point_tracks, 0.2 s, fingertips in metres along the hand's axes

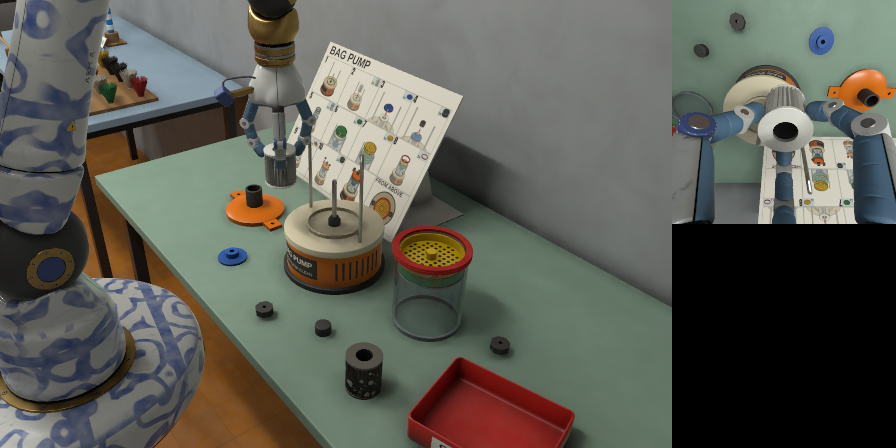R -91 -115 1004, 0 84 54, -11 -53 84, 46, tips 0 -30 146, 27 16 146, -28 16 146. Base. Camera 665, 0 -85 -53
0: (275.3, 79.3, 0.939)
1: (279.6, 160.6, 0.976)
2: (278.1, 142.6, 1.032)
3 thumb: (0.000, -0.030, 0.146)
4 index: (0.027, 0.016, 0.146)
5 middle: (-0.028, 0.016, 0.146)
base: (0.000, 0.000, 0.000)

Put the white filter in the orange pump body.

0: (306.3, 69.8, 0.924)
1: (309.3, 150.9, 0.965)
2: (306.8, 137.1, 1.009)
3 thumb: (0.000, -0.020, 0.143)
4 index: (0.015, 0.009, 0.141)
5 middle: (-0.015, 0.009, 0.142)
